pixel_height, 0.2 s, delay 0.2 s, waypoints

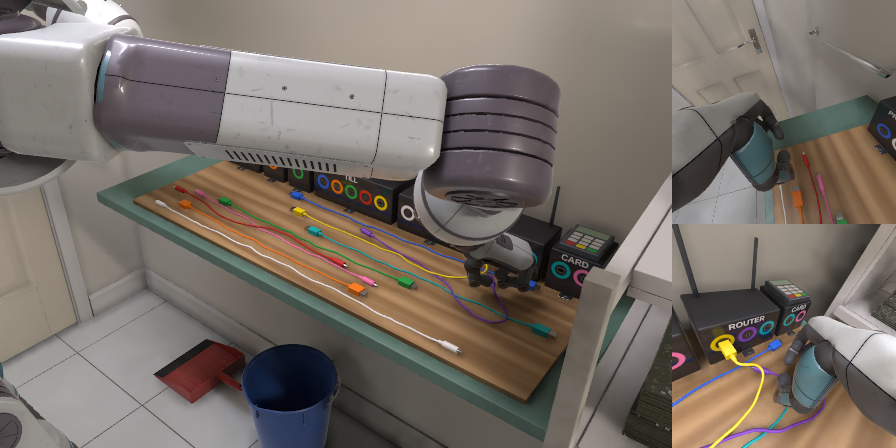R 304 695 943, 4 96 26, 99 -1 -10, 9, tips 24 38 133, 26 78 135, 9 55 93. L -406 582 1346, 14 96 24, 83 2 -56, 11, tips 24 -36 133, 26 -81 135, 8 -54 93. Base. Camera 730, 0 51 86, 100 0 0

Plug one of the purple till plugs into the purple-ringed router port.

R494291013500503500499t499500500i501501501m500500500 L165147149500500500499t500499499i500500500m500500500 B500500500
